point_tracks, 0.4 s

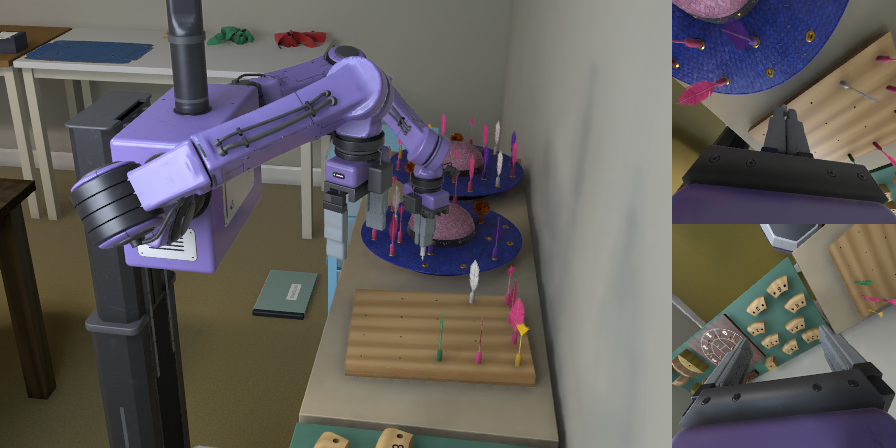R 30 14 1132, 0 89 45, 54 -38 75, 94. L 191 33 1748, 0 89 45, 59 36 -72, 6. Base. Camera 965, 0 -89 -45
0: (357.2, 153.9, 1.077)
1: (334.0, 249.5, 1.089)
2: (376.4, 217.9, 1.174)
10: (425.5, 187.7, 1.695)
11: (426.7, 240.4, 1.739)
12: (418.7, 235.9, 1.758)
base: (0.000, 0.000, 0.000)

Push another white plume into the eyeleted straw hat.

0: (357.3, 154.2, 1.077)
1: (334.1, 249.8, 1.089)
2: (376.5, 218.2, 1.174)
10: (428.7, 181.2, 1.742)
11: (428.7, 232.0, 1.790)
12: (422.6, 228.7, 1.804)
